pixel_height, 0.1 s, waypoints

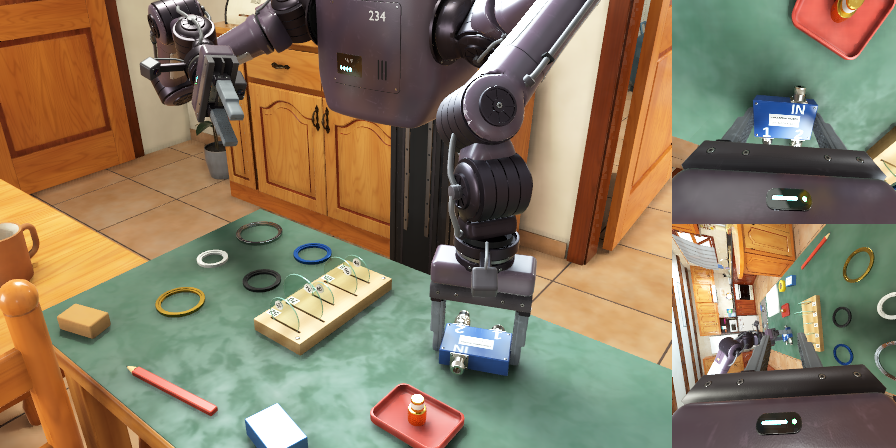R -159 268 839, 36 42 -83, -32 89 31, 38. L 154 468 579, 0 100 0, -95 0 32, 80. Camera 486, -1 46 89, 100 3 0

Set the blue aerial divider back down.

R231124219499499500500 L475346017500500500490
